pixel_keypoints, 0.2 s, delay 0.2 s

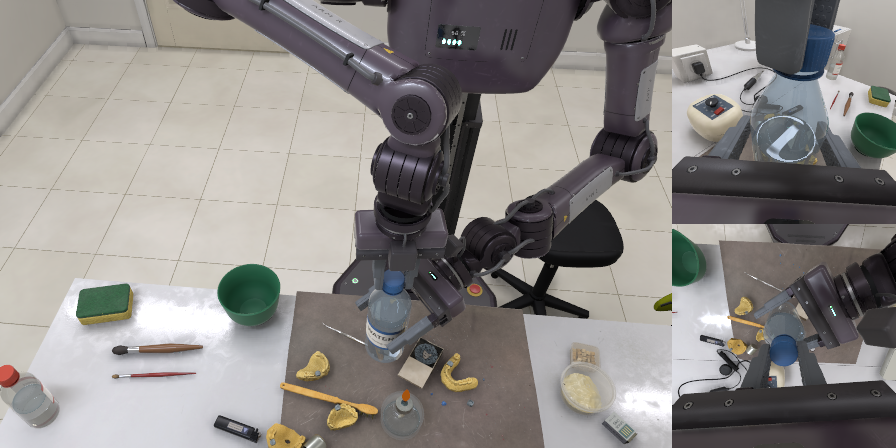R 80 77 764, 0 66 75, 100 -3 2, 30. L 66 151 833, -81 58 -6, -51 -65 57, 76. Camera 913, 0 -66 -75

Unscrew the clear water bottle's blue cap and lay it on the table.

R564494499541580499572579499 L604578501527616497558679504
